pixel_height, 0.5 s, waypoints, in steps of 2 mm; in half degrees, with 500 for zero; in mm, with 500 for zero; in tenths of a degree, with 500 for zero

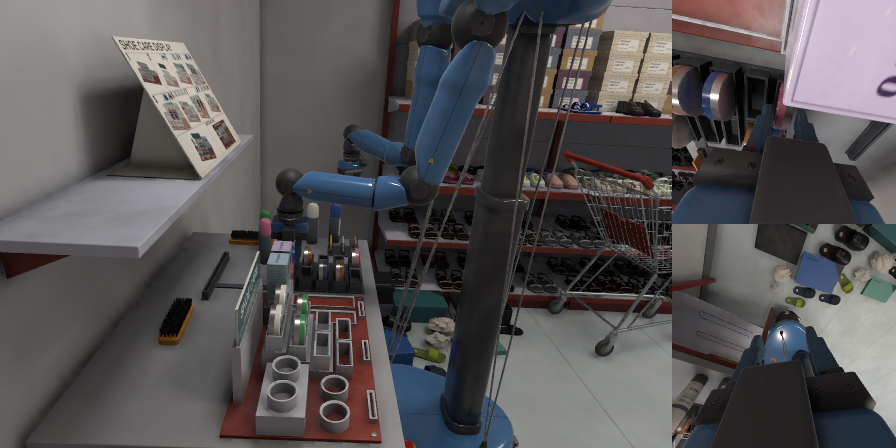R 78 495 1723, -1 100 0, 78 1 62, 59. L -99 526 1120, 0 100 9, -100 0 0, 34. Base. Camera 1421, 2 35 94, 100 -5 0

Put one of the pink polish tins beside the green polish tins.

R348189464 L289262442500500501478 B500500500
